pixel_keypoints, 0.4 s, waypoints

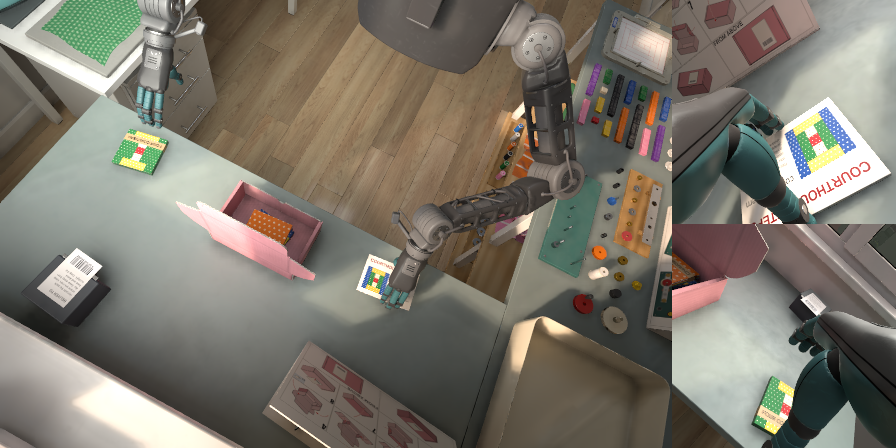R -406 -294 974, -15 40 90, -24 87 -43, 96, tips 15 -22 117, 21 116 118, 4 116 119, -12 117 116. L 146 154 1061, -13 36 92, 35 -85 39, 96, tips 15 12 123, 21 -103 125, 4 -106 125, -12 -101 122. Base. Camera 1814, 13 -34 -93

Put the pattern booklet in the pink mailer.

R321263500343292500323345500i500500500m500500500r500500500 L569551514562544511549596516t501489503i500506502m500504501r500502500
